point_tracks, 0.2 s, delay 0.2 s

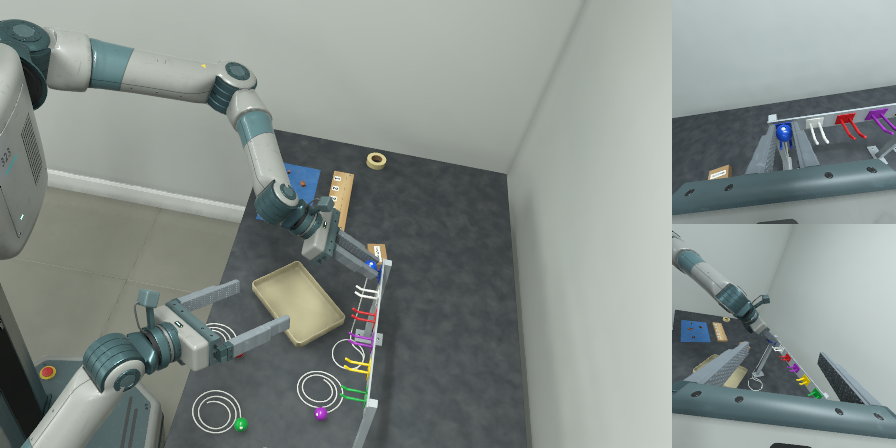R -136 140 1089, 72 -25 65, 69 37 -62, 128. L 77 93 1374, 76 52 39, -14 71 -69, 28. Camera 1345, 13 -68 -72
0: (195.6, 329.1, 1.011)
1: (230.5, 285.7, 1.135)
2: (283.2, 324.2, 1.043)
10: (328.2, 237.3, 1.327)
11: (369.2, 274.2, 1.357)
12: (371.4, 257.6, 1.390)

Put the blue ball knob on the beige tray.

0: (195.6, 329.1, 1.011)
1: (230.5, 285.8, 1.135)
2: (283.2, 324.1, 1.043)
10: (320.4, 210.1, 1.275)
11: (364.0, 244.6, 1.313)
12: (365.2, 237.7, 1.327)
